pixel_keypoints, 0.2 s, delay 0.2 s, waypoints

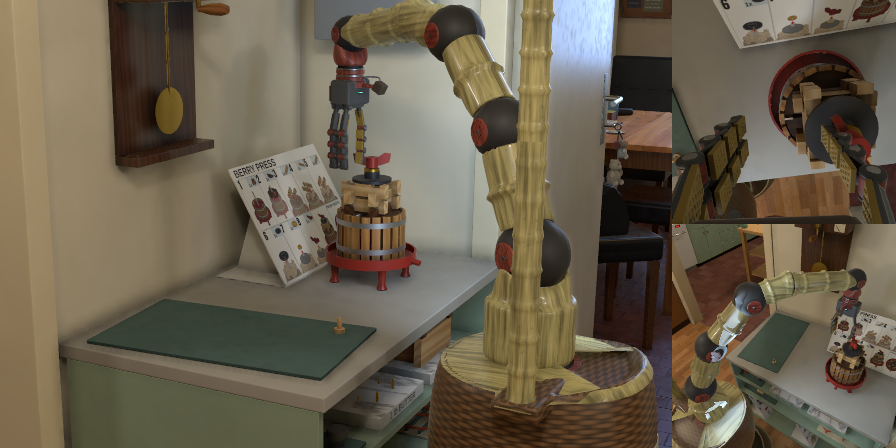R 31 -149 2371, -1 97 23, 54 -19 82, 76. Base. Camera 715, 0 -97 -24

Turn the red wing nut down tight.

R521320517508402516531392518 B500500500
